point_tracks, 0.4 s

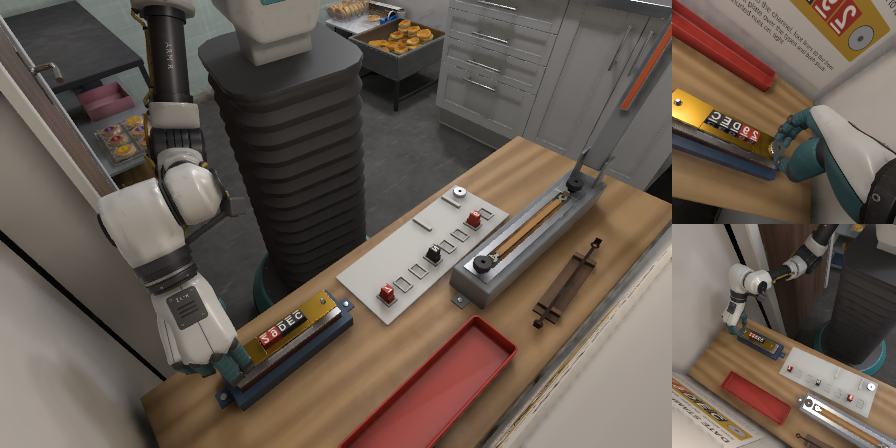R -139 182 497, 10 71 70, 52 56 -64, 17, tips 13 32 124, 26 65 125, 10 63 126, -10 43 56, -22 41 51. Base. Camera 551, -8 -68 -73
0: (200.9, 309.1, 0.413)
1: (227.9, 346.7, 0.509)
2: (237.2, 368.1, 0.485)
3: (0.013, 0.032, 0.124)
4: (0.026, 0.065, 0.125)
5: (0.010, 0.063, 0.126)
6: (-0.010, 0.043, 0.056)
7: (-0.022, 0.041, 0.051)
base: (0.000, 0.000, 0.000)

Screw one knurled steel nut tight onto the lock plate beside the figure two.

0: (202.3, 307.3, 0.412)
1: (227.6, 342.0, 0.512)
2: (240.8, 368.5, 0.483)
3: (0.013, 0.025, 0.124)
4: (0.025, 0.071, 0.125)
5: (0.010, 0.070, 0.125)
6: (-0.010, 0.042, 0.057)
7: (-0.021, 0.041, 0.051)
